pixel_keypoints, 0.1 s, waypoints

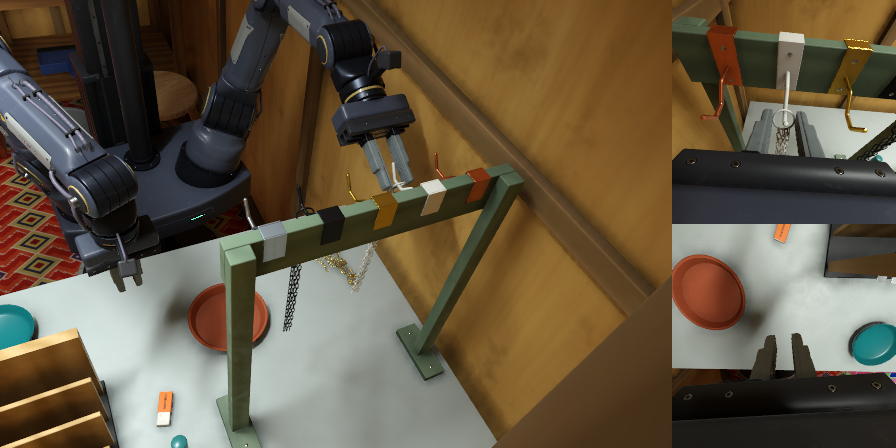R -347 95 890, -14 65 74, -84 32 -44, 17. L 87 -66 778, 33 93 -17, -89 25 -39, 26. Camera 973, 14 -65 -74

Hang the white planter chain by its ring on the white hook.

R281514501 L530322500540438496575424504
